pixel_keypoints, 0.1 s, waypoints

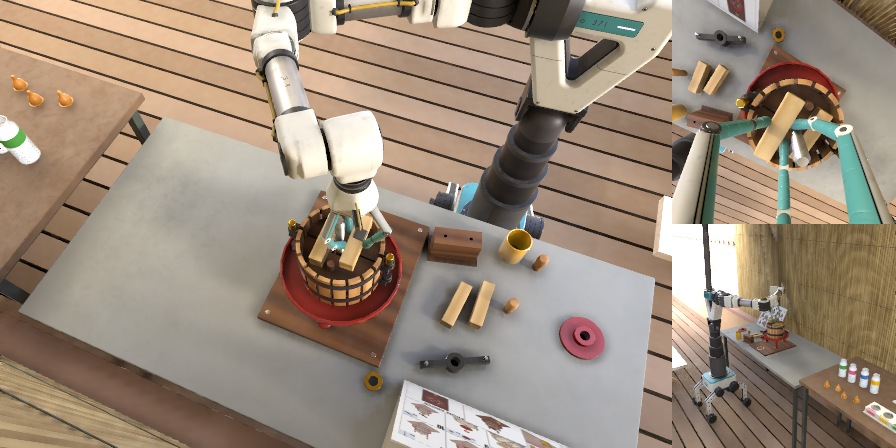R 29 28 925, 2 48 88, -92 -32 20, 31, tips 0 -28 199, 15 9 199, -17 10 198. Base. Camera 1091, -2 -48 -88

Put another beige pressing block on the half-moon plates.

R514487536522537534505528531t500505499i499496499m500498500 B500500500
